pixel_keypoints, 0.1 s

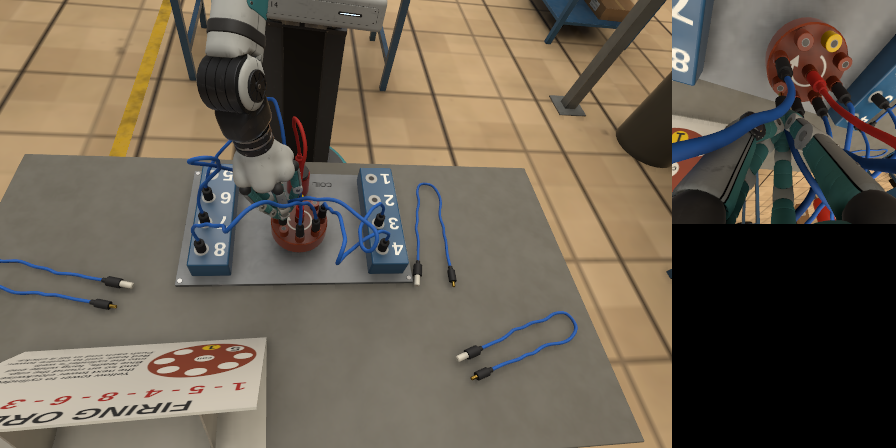R -104 -31 679, 12 60 79, 91 25 -33, 6, tips 0 -7 147, 8 -1 151, 8 10 149, -9 10 149, -9 -1 150. Base. Camera 1537, 12 -53 -84

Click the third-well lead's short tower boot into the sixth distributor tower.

R426406510439475507448479510t500507496i486503493m491489493r509489492l514503493 B500500500
